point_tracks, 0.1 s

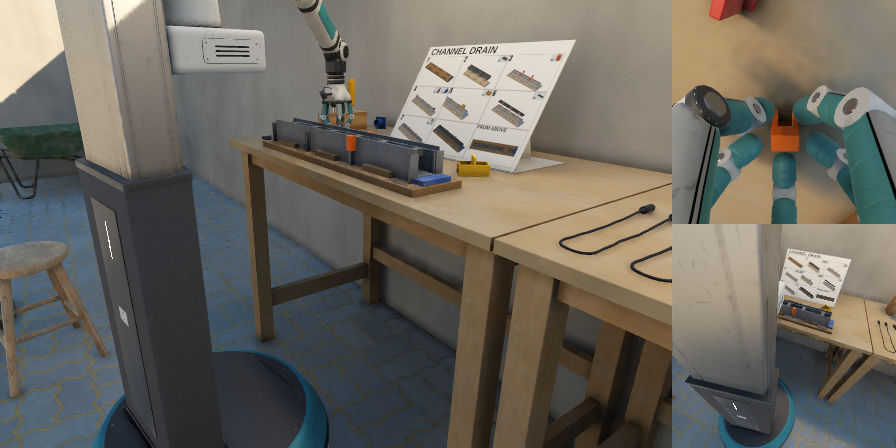R 2 -342 1572, 1 94 34, -18 -33 93, 33, tips 0 -24 147, 23 -8 147, 15 20 147, -14 20 147, -23 -8 147. Base. Camera 1100, -1 -94 -34
0: (335.1, 91.6, 1.532)
1: (336.8, 127.7, 1.548)
2: (334.1, 125.9, 1.597)
3: (0.000, -0.024, 0.147)
4: (0.023, -0.008, 0.147)
5: (0.015, 0.020, 0.147)
6: (-0.014, 0.020, 0.147)
7: (-0.023, -0.008, 0.147)
base: (0.000, 0.000, 0.000)

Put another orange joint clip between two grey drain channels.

0: (335.1, 91.7, 1.532)
1: (336.7, 127.7, 1.550)
2: (334.3, 125.9, 1.595)
5: (0.011, 0.016, 0.147)
6: (-0.012, 0.016, 0.147)
7: (-0.018, -0.006, 0.147)
